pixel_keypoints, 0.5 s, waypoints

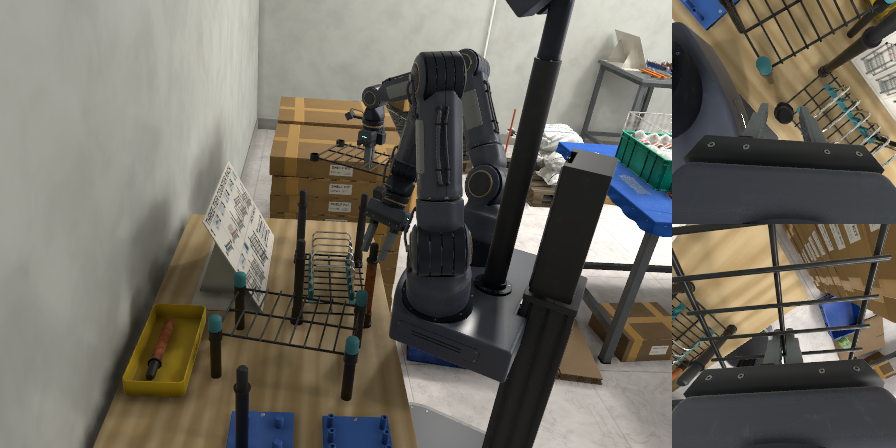R 105 -197 1843, -8 89 45, 47 -37 80, 6. L 95 67 1392, -35 93 14, -73 -36 58, 44. Base. Camera 910, 8 -89 -45

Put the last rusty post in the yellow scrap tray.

R535355500530410502532407497 L555471501533535491540541509
